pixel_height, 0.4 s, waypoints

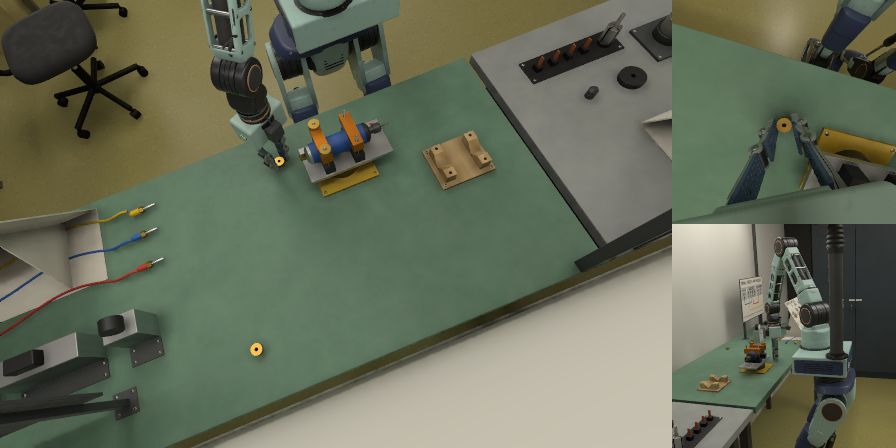R -222 765 469, 0 100 0, 62 0 78, 25. Base. Camera 789, -10 93 36, 99 11 0

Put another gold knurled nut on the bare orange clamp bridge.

R270141097500455500475 B500500500
